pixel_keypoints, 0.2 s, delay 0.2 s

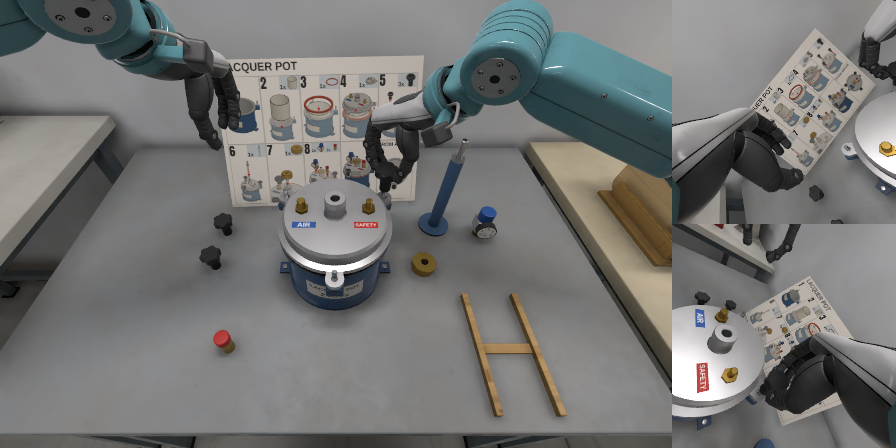R 83 -89 484, 1 64 77, -64 -59 50, 28, tips 16 25 125, 22 69 126, 4 67 125. L -161 -133 433, 0 64 77, -18 76 -63, 34, tips 15 -22 124, 21 -71 126, 4 -71 125. Base. Head 0 50. Camera 1278, 0 -64 -77

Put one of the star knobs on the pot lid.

R561316517558430522543414506t502518495i499487496m500494498 L356218501377376497395342504t500500500i500500500m500500500 B500500500
